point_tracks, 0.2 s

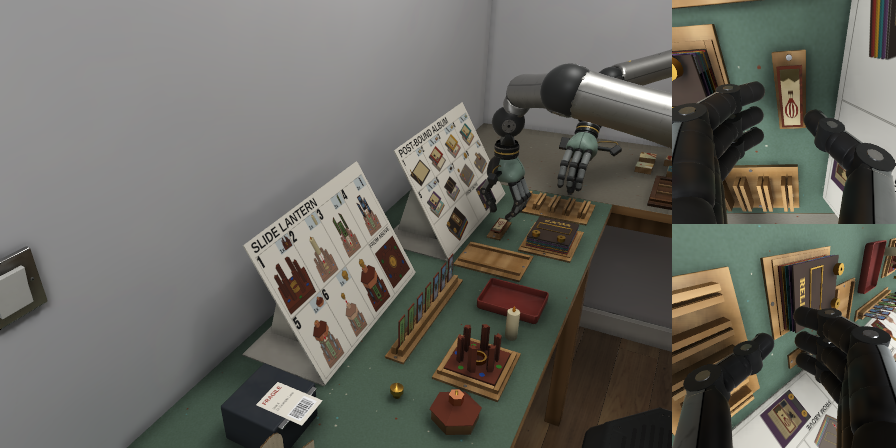R 621 -101 1572, -34 92 -18, -41 -32 -86, 18, tips 0 -18 145, 23 17 146, 0 17 146, -23 17 146. L 433 -39 1540, 7 89 45, -77 -24 60, 35, tips 0 27 145, 23 -25 147, 0 -26 147, -23 -25 147. Base. Camera 785, -5 -88 -47
0: (582.0, 143.9, 1.593)
1: (570.3, 187.3, 1.588)
2: (569.3, 182.0, 1.556)
3: (0.000, -0.018, 0.145)
4: (0.023, 0.017, 0.146)
5: (0.000, 0.017, 0.146)
6: (-0.023, 0.017, 0.146)
10: (504.7, 164.5, 1.486)
11: (492.3, 205.5, 1.557)
12: (512.2, 210.2, 1.524)
13: (0.000, 0.027, 0.145)
14: (0.023, -0.025, 0.147)
15: (0.000, -0.026, 0.147)
16: (-0.023, -0.025, 0.147)
base: (0.000, 0.000, 0.000)

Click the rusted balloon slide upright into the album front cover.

0: (582.0, 143.8, 1.593)
1: (570.2, 187.2, 1.588)
2: (569.2, 181.9, 1.556)
5: (0.000, 0.016, 0.146)
6: (-0.023, 0.017, 0.147)
10: (502.2, 167.1, 1.495)
11: (489.4, 208.2, 1.563)
12: (510.4, 211.8, 1.536)
13: (0.000, 0.028, 0.145)
15: (0.000, -0.025, 0.147)
